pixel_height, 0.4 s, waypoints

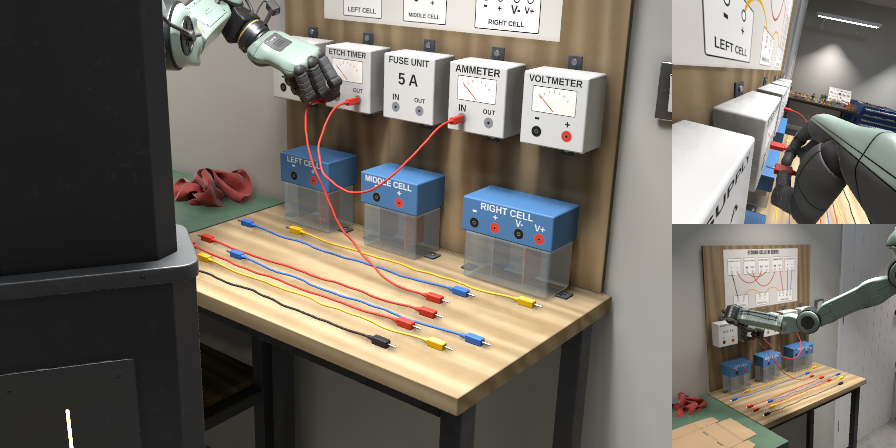R -19 332 1626, 45 88 14, 63 -21 -75, 0, tips 23 42 128, 25 68 130, 8 54 75, -13 52 67. Base. Camera 592, 0 33 94, 100 0 0

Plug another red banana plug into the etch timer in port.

R327102260500500500499t501506497i501492495m500500500r500500500 B500500500
